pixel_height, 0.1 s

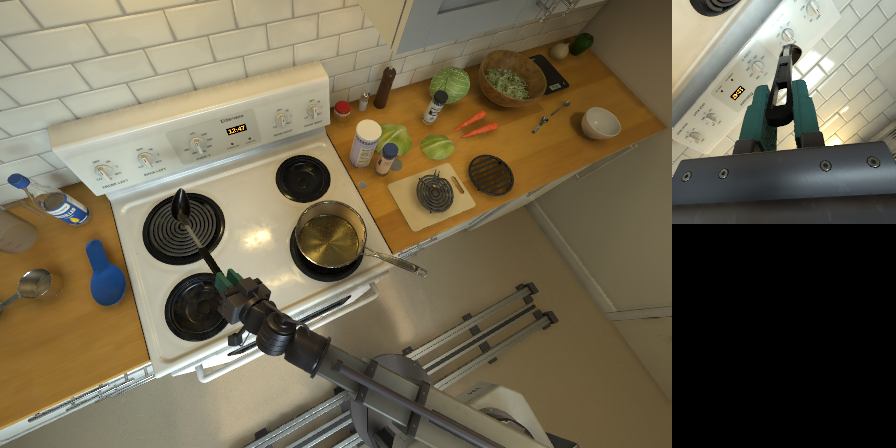R -175 712 137, -70 32 64, -68 -58 -45, 18. Base. Camera 937, 10 92 37, 99 -11 0

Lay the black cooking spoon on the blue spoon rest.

R206296230528497477483 B500500500
